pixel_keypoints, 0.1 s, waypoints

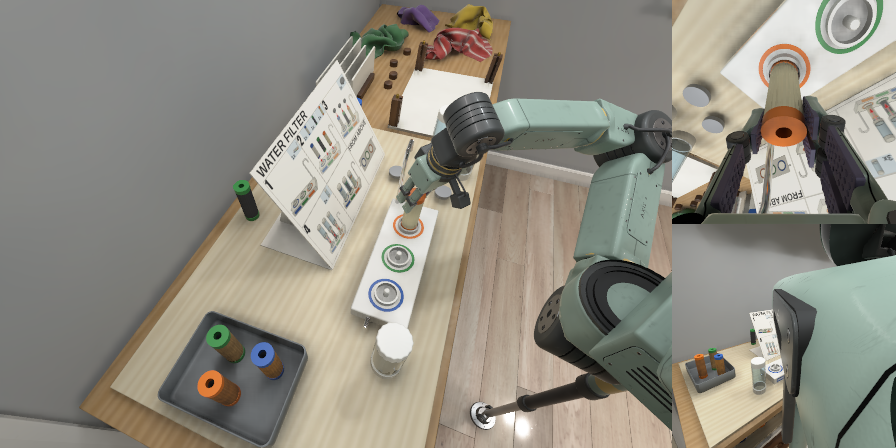R 171 -58 699, -12 35 93, -88 39 -26, 36. Base. Camera 685, -2 -59 -81

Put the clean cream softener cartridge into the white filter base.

R600418501592449504563469497 B500500500
